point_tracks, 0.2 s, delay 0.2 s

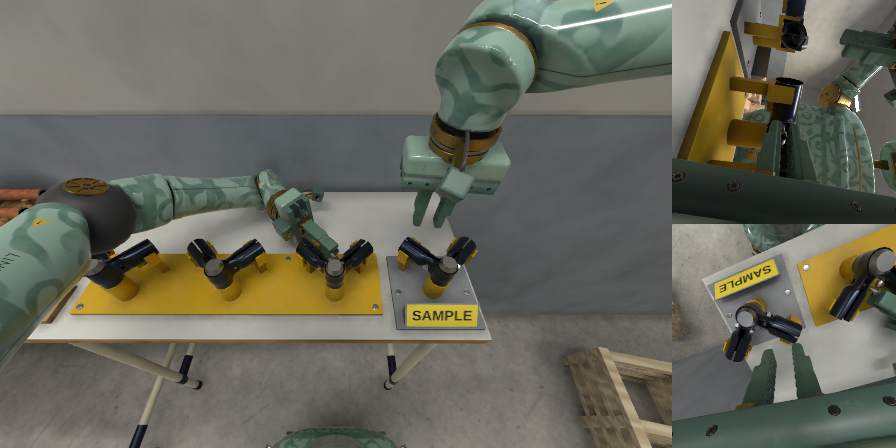R 139 -10 385, 1 65 76, -99 -9 9, 20. L -10 42 455, 68 55 -48, -7 -60 -79, 9. Base. Head 0 50. Camera 450, 0 -64 -77
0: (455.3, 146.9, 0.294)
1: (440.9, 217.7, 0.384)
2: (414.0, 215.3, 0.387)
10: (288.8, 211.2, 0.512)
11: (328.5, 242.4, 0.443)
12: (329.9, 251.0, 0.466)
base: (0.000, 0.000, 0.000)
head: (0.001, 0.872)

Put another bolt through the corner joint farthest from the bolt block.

10: (292.0, 213.3, 0.508)
11: (332.8, 246.5, 0.443)
12: (333.7, 252.5, 0.458)
